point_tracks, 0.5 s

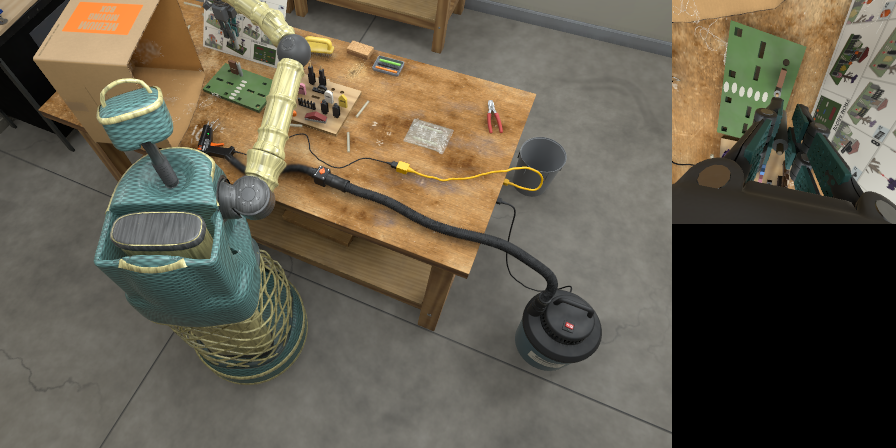R -436 -792 2083, 6 51 86, 47 -77 42, 14. Base. Camera 2486, -6 -50 -86
0: (222.7, 6.9, 1.980)
1: (227.7, 34.8, 2.076)
2: (232.4, 29.7, 2.090)
base: (0.000, 0.000, 0.000)

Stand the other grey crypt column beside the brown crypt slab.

0: (207.2, 5.2, 1.996)
1: (213.3, 32.3, 2.094)
2: (217.2, 28.2, 2.106)
